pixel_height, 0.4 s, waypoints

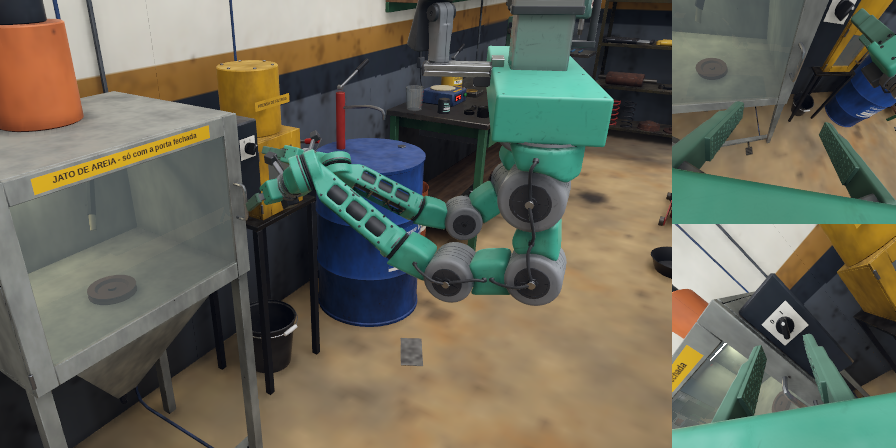R -202 513 1593, -82 0 57, 49 50 71, 49. L -175 557 1326, -44 57 69, 84 0 54, 104. Base. Camera 914, -1 43 90, 100 1 0

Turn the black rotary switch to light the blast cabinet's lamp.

R281154401500501500553 L269200358500500500500 B500500500
